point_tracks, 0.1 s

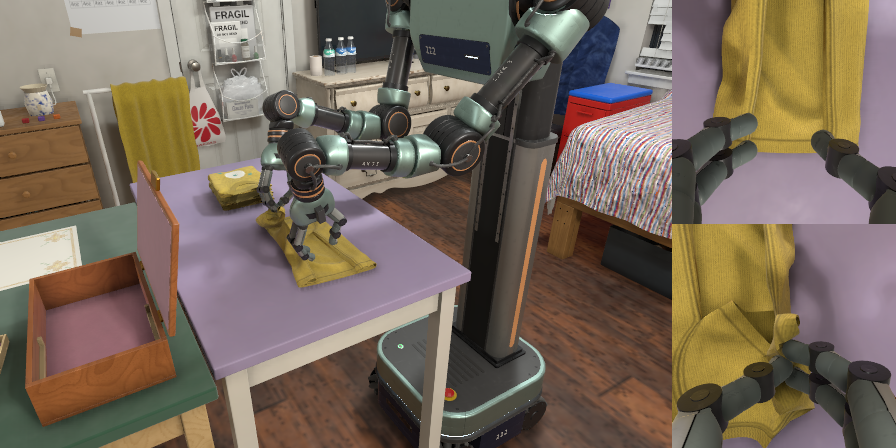R -138 -42 1136, -3 100 5, -87 -1 -50, 0, tips 0 -3 141, 12 7 145, -12 7 145. L -32 43 983, 12 69 71, 86 -43 27, 40, tips 0 29 145, 12 -28 147, -12 -28 147. Base. Camera 563, -3 -89 -46
0: (278.7, 154.6, 1.130)
1: (281.1, 205.3, 1.141)
2: (273.3, 205.1, 1.131)
3: (0.000, -0.003, 0.141)
4: (0.012, 0.007, 0.145)
5: (-0.012, 0.007, 0.145)
10: (310.4, 202.0, 0.897)
11: (332.0, 237.7, 0.991)
12: (306.5, 250.5, 0.974)
13: (0.000, 0.029, 0.145)
14: (0.012, -0.028, 0.147)
15: (-0.012, -0.028, 0.147)
base: (0.000, 0.000, 0.000)

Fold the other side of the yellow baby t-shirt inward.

0: (277.9, 154.8, 1.129)
1: (280.3, 205.6, 1.140)
2: (272.5, 205.4, 1.130)
3: (0.000, 0.014, 0.131)
4: (0.012, -0.010, 0.137)
5: (-0.012, -0.009, 0.137)
10: (310.5, 202.0, 0.897)
11: (332.0, 237.7, 0.991)
12: (306.6, 250.5, 0.974)
13: (0.000, 0.030, 0.145)
base: (-0.001, 0.000, 0.000)
